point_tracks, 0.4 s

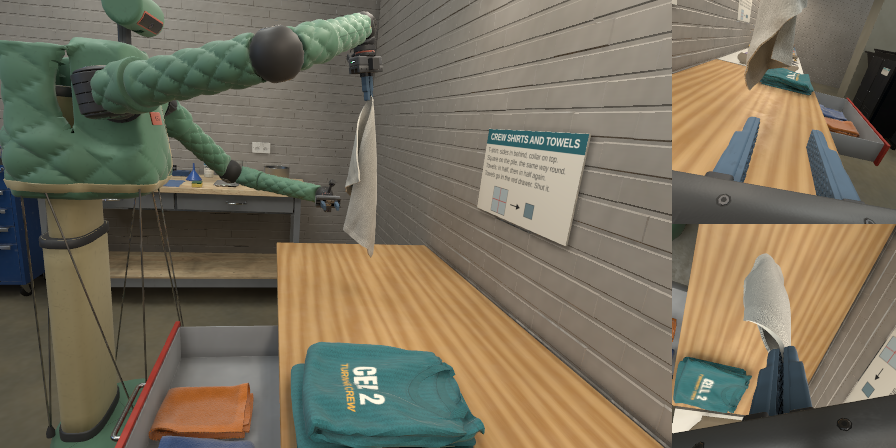R 105 -413 1310, 10 96 26, 73 -25 64, 2. L -20 -71 1740, 17 32 -93, -98 -2 -18, 45. Base. Camera 1387, 7 -97 -24
0: (364.2, 56.4, 1.279)
1: (365.1, 96.0, 1.303)
2: (369.7, 95.7, 1.318)
10: (326.2, 199.4, 1.852)
11: (322.8, 206.4, 1.734)
12: (337.7, 206.9, 1.746)
base: (0.000, 0.000, 0.000)

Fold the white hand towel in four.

0: (364.6, 56.5, 1.278)
1: (365.7, 96.2, 1.303)
2: (369.8, 95.8, 1.316)
10: (338.5, 202.7, 1.787)
11: (333.1, 208.4, 1.669)
12: (348.3, 209.2, 1.674)
